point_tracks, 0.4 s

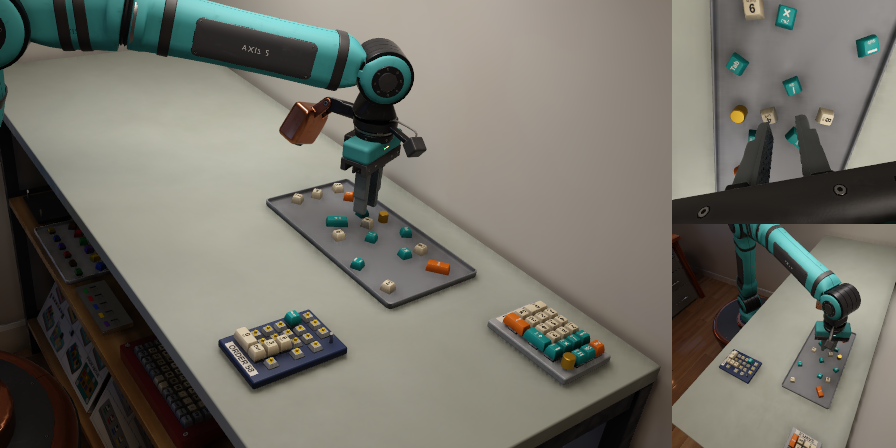R 49 -36 1252, -9 86 50, -54 38 -75, 24. Camera 658, 8 -86 -51
0: (372.9, 134.2, 1.191)
1: (371.4, 196.5, 1.268)
2: (357.8, 206.1, 1.235)

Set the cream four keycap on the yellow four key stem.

0: (375.5, 141.1, 1.215)
1: (374.2, 201.6, 1.292)
2: (361.3, 211.5, 1.259)
